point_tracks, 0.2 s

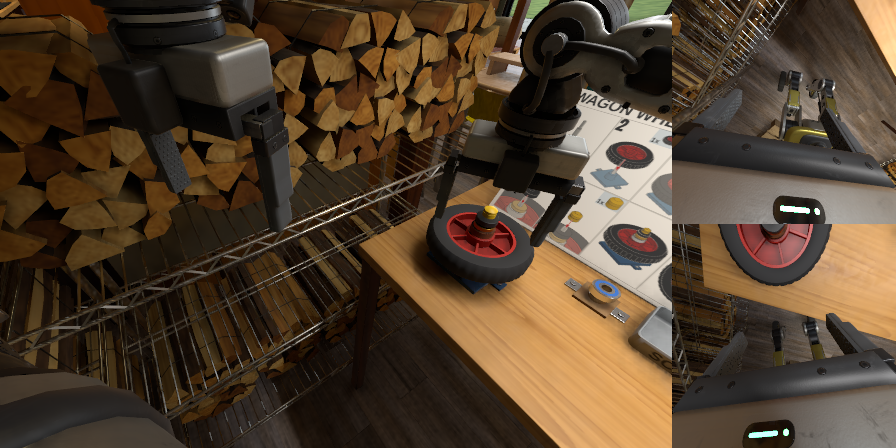R 201 -4 389, 0 74 67, 89 31 -34, 110. L -100 -26 262, 0 74 67, 89 31 -34, 110. Base. Head 27 42. Camera 467, 0 -74 -67
0: (525.6, 134.8, 0.309)
1: (437.0, 205.9, 0.411)
2: (541.4, 235.6, 0.367)
10: (173.3, 37.3, 0.182)
11: (283.1, 215.1, 0.240)
12: (172.2, 175.5, 0.284)
base: (0.000, 0.000, 0.000)
head: (0.474, 0.734)

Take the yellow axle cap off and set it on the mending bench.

0: (525.8, 134.8, 0.309)
1: (437.2, 205.9, 0.411)
2: (541.5, 235.6, 0.367)
10: (173.7, 37.3, 0.182)
11: (283.2, 215.1, 0.240)
12: (172.3, 175.5, 0.284)
base: (0.003, 0.000, 0.013)
